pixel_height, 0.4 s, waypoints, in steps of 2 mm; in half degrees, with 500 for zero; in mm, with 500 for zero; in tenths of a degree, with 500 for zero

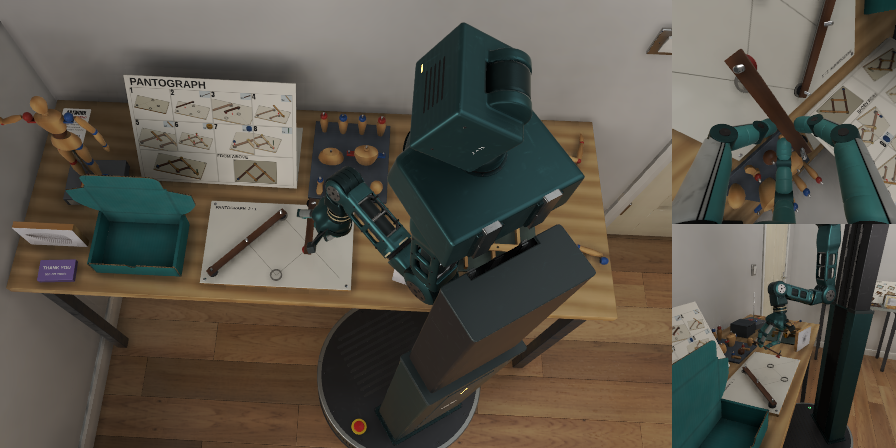R -59 1425 648, -41 83 38, -33 -52 79, 21, tips 0 -18 151, 19 11 152, -14 8 151. Base. Camera 2328, 0 92 40, 100 0 0

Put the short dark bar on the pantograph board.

R304237440468554486485t500502499i494496497m503498499 B500500500
